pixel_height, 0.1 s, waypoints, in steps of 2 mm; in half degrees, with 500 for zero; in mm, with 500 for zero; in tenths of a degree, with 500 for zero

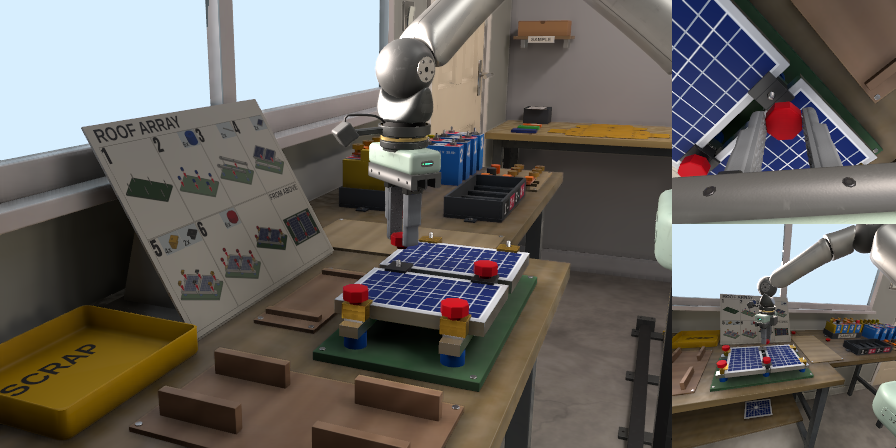R 90 269 961, 0 100 1, -45 0 89, 30. Base. Camera 1197, 0 26 97, 100 1 0

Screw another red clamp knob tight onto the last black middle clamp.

R398239462499491501490 B500500500
